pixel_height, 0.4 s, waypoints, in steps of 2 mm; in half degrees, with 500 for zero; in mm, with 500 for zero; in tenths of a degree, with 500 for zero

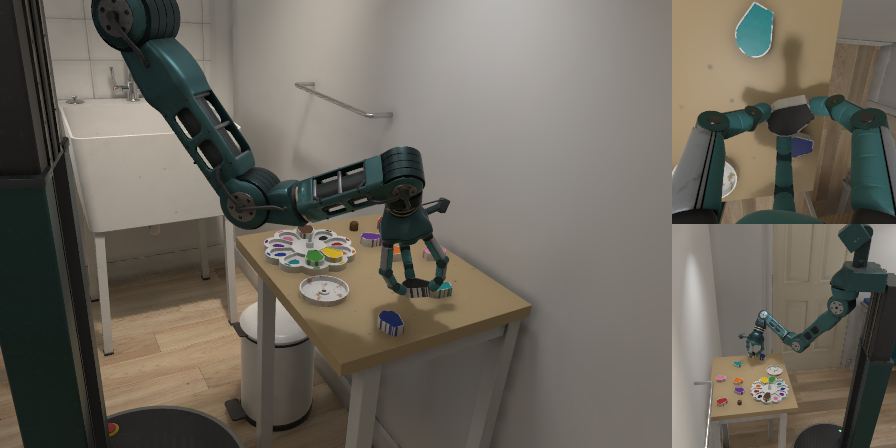R 173 480 842, 24 97 -3, 3 -4 -100, 42, tips 0 -24 153, 33 19 152, -22 12 153. Base. Camera 1344, 3 41 91, 100 -7 0

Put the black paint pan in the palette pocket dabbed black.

R448255448484449478485t500509497i489494497m514492494
